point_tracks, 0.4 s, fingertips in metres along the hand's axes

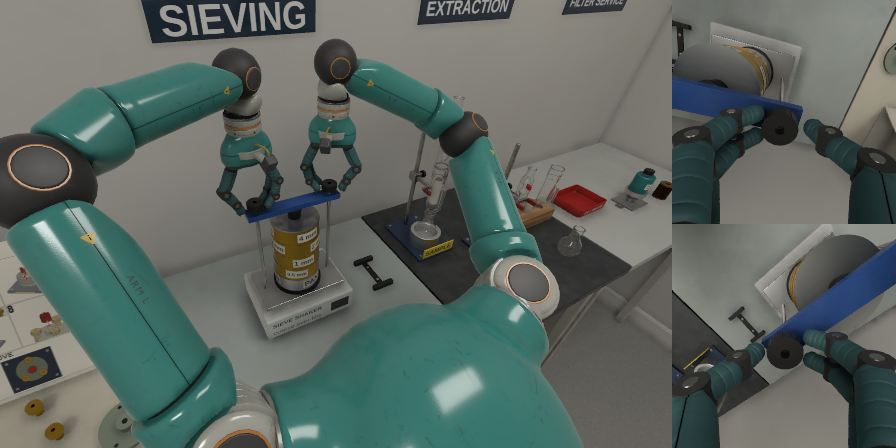R -13 -85 742, -5 79 62, -99 -11 6, 35, tips 0 -26 145, 12 25 146, -12 25 146. L -157 -40 678, -4 78 63, -77 37 -51, 36, tips 0 27 145, 12 -26 147, -12 -26 147. Base. Camera 729, 4 -78 -63
0: (331.5, 126.9, 0.668)
1: (342.0, 183.3, 0.741)
2: (315.9, 180.6, 0.744)
3 thumb: (0.000, -0.026, 0.145)
4 index: (0.012, 0.025, 0.146)
5 middle: (-0.012, 0.025, 0.146)
10: (244.7, 144.1, 0.603)
11: (238.7, 207.1, 0.664)
12: (264.9, 197.0, 0.693)
13 thumb: (0.000, 0.027, 0.145)
14 index: (0.012, -0.026, 0.147)
15 middle: (-0.012, -0.026, 0.147)
base: (0.000, 0.000, 0.000)

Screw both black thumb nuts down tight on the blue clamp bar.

0: (331.8, 127.6, 0.668)
1: (340.0, 183.8, 0.740)
2: (318.5, 181.3, 0.744)
3 thumb: (0.000, -0.021, 0.145)
4 index: (0.012, 0.019, 0.146)
5 middle: (-0.012, 0.020, 0.146)
10: (245.3, 144.0, 0.604)
11: (241.8, 205.8, 0.668)
12: (263.1, 198.1, 0.690)
13 thumb: (0.000, 0.020, 0.145)
14 index: (0.012, -0.021, 0.147)
15 middle: (-0.012, -0.019, 0.147)
